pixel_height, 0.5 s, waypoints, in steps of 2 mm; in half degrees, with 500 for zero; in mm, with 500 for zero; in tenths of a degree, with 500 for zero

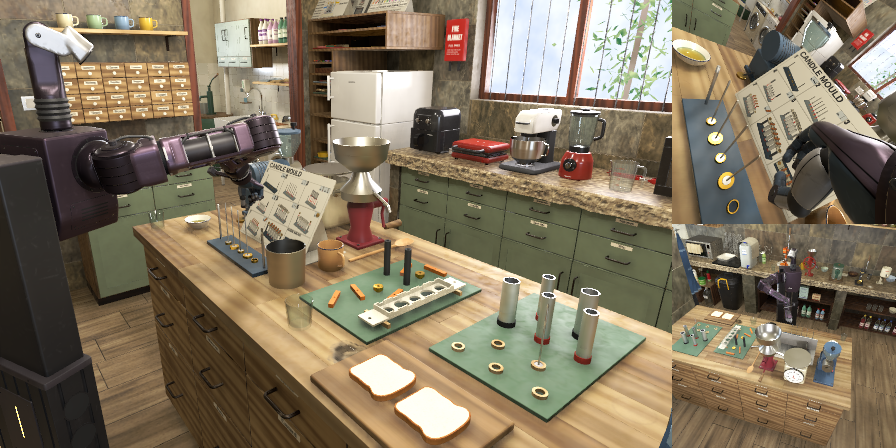R -279 443 1427, -1 100 0, 36 0 93, 6, tips 14 26 90, 15 53 91, 5 36 62, -8 34 55, -18 33 50. Base. Camera 1537, 0 33 94, 100 1 0

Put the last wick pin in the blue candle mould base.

R248207547500500500501t500500500i500500500m500500499r500500500l500499499 B462418500
